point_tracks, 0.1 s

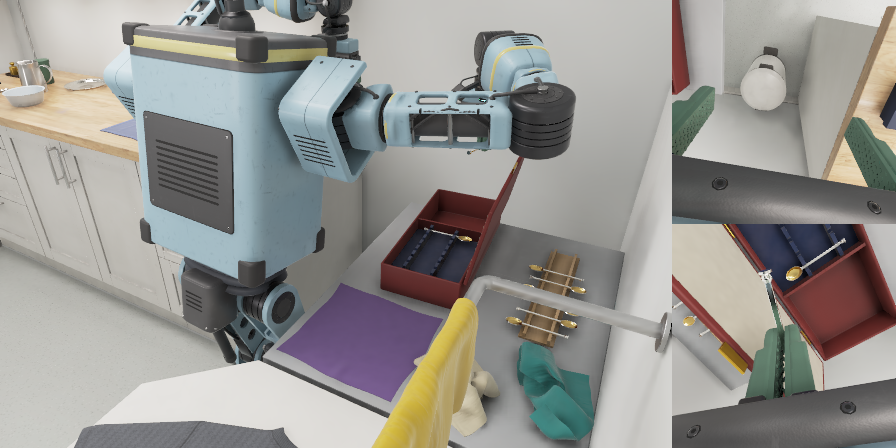R 332 -179 1146, 3 86 51, -66 -37 66, 4. L 1 -361 1339, 3 86 50, -83 -26 49, 110. Base. Camera 750, -2 -86 -50
0: (489.1, 90.5, 1.085)
1: (487.0, 144.8, 1.138)
2: (478.1, 142.1, 1.154)
10: (334.3, 37.9, 1.278)
11: (315.5, 82.5, 1.371)
12: (356.5, 89.0, 1.307)
base: (0.000, 0.000, 0.000)

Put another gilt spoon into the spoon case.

0: (473.6, 95.7, 1.099)
1: (471.8, 149.4, 1.151)
2: (464.2, 146.2, 1.168)
10: (334.4, 37.9, 1.278)
11: (315.5, 82.5, 1.370)
12: (356.6, 89.0, 1.306)
